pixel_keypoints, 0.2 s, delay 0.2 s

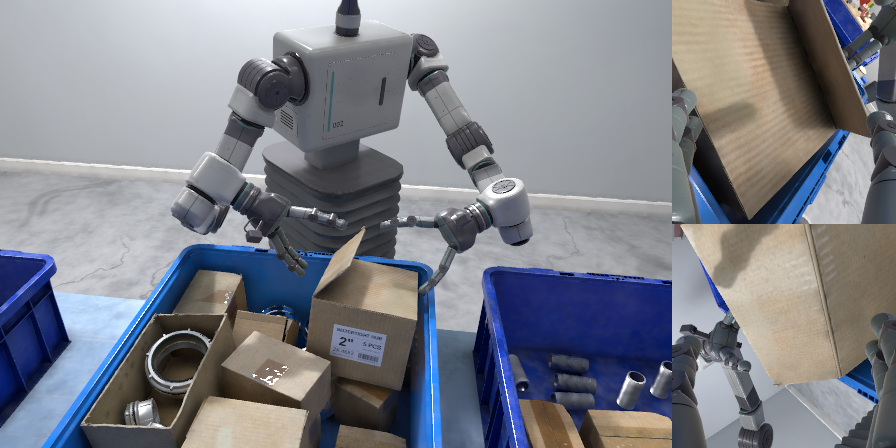R -34 43 991, 81 55 18, -54 59 60, 126, tips 0 -75 146, 12 74 147, -12 74 147. L 139 64 1019, -88 47 -7, -47 -84 28, 126, tips 0 75 145, 12 -74 147, -12 -74 147. Camera 855, 1 -86 -50

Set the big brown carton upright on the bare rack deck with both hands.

R431499508504517509465579508 L611514506541511506578605507
